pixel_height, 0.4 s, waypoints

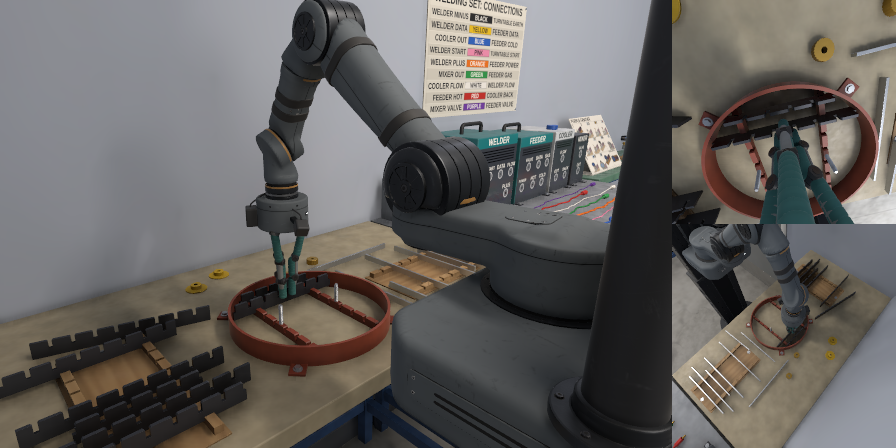R -107 406 849, 0 100 0, 32 0 95, 11. Base. Camera 440, 0 30 95, 100 1 0

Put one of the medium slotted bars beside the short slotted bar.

R285289032500500500515 B500500500
